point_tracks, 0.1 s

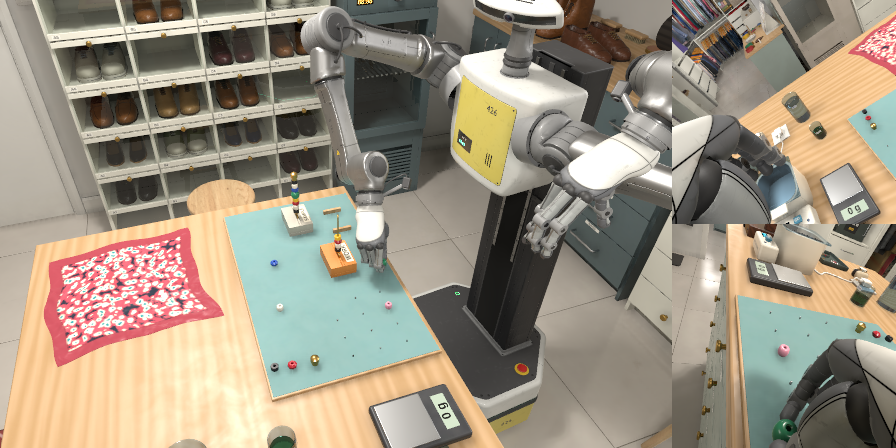R 112 97 1258, 21 79 57, -22 61 -76, 6, tips 17 35 122, 18 67 124, 7 47 76, -11 43 68. L 332 6 749, 1 78 62, 92 -25 31, 104, tips 9 10 133, 25 -112 135, 6 -113 135, -11 -113 131. Base. Camera 888, -1 -78 -62
0: (373.0, 223.8, 1.190)
1: (382.3, 259.8, 1.268)
2: (380.8, 267.0, 1.249)
3: (0.017, 0.035, 0.122)
4: (0.018, 0.067, 0.124)
5: (0.007, 0.047, 0.076)
6: (-0.011, 0.043, 0.068)
10: (592.3, 154.5, 0.674)
11: (600.1, 216.0, 0.768)
12: (532.5, 238.3, 0.730)
13: (0.009, 0.010, 0.133)
14: (0.025, -0.112, 0.135)
15: (0.006, -0.113, 0.135)
16: (-0.011, -0.113, 0.131)
base: (0.000, 0.000, 0.000)

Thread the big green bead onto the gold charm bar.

0: (368.6, 214.0, 1.172)
1: (378.1, 252.1, 1.247)
2: (376.6, 257.6, 1.232)
3: (0.017, 0.040, 0.121)
4: (0.019, 0.062, 0.122)
5: (0.007, 0.047, 0.073)
6: (-0.011, 0.043, 0.065)
10: (592.7, 154.5, 0.674)
11: (600.3, 216.0, 0.768)
12: (532.8, 238.3, 0.730)
